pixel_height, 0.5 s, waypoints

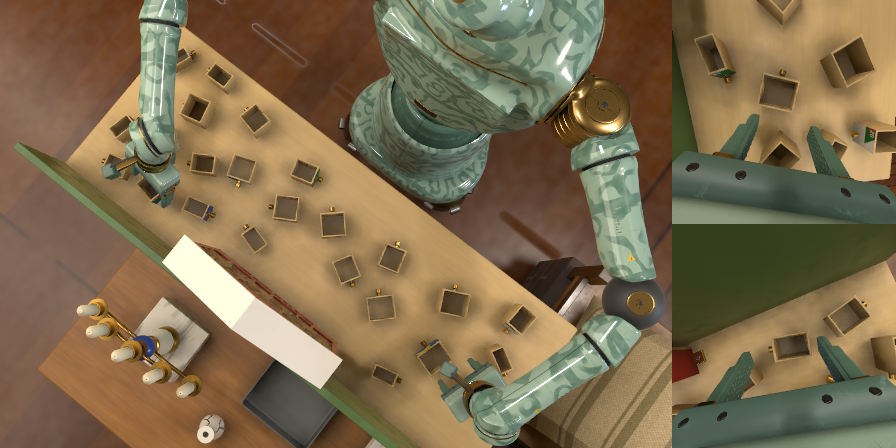R -395 1254 205, -30 91 -29, -68 1 74, 84. L 241 1238 -183, -12 98 18, 82 -1 57, 64. Base. Camera 1335, 0 100 10, 100 0 0

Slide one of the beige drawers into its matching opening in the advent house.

L479396079496546498500 B500500500
